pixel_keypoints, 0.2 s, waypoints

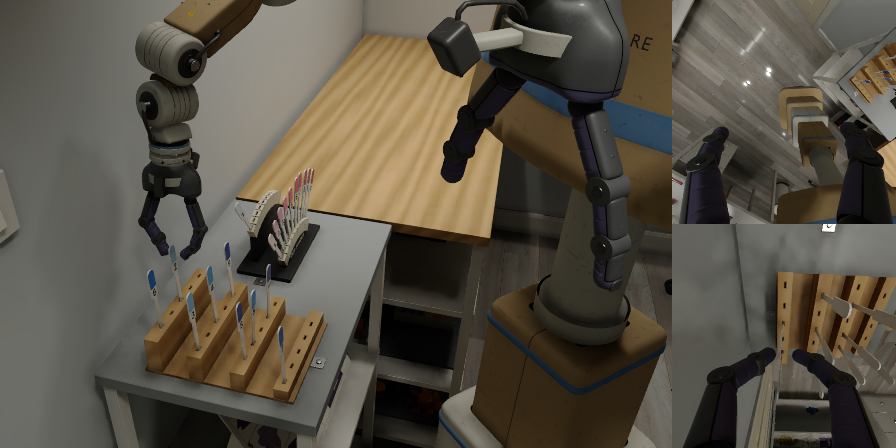R -255 39 1035, -6 91 41, 96 16 -21, 19, tips 0 -18 146, 0 17 147. L 127 -9 446, -2 84 54, -50 -48 72, 126, tips 0 75 146, 0 -74 147. Base. Camera 770, 2 -84 -54

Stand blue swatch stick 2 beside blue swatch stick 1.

R336429500331533499347537501t500506500i500495500 L719218501617412500769562501 B500500500
